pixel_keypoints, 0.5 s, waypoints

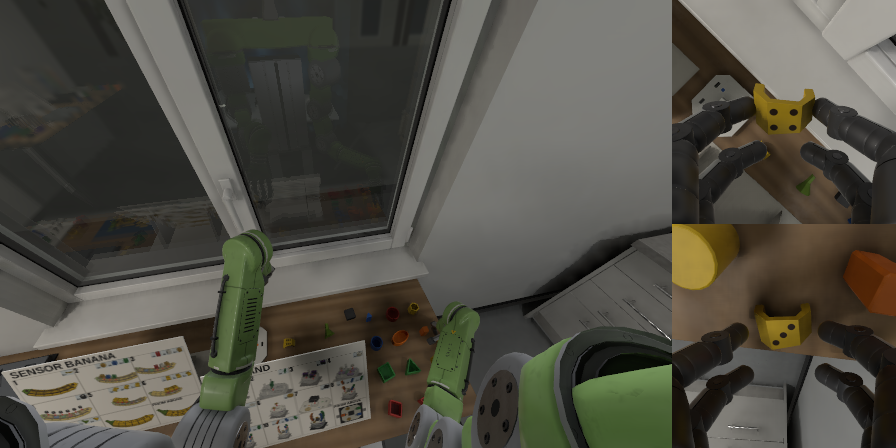R 405 424 826, 21 62 76, -37 -67 64, 49, tips 18 -33 146, 18 32 147, -18 32 147, -18 -32 146. L -242 170 666, -26 45 85, 57 -64 51, 38, tips 19 27 147, 18 -27 147, -18 -21 145, -18 21 145. Base. Camera 923, 0 -69 -73

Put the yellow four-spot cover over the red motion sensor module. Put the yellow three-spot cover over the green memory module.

R613659512612680521603662501t500506500i500494500m500494500r500506500 L416567500423576494413592506t500495499i500506499m500500500r500500500 B500500500
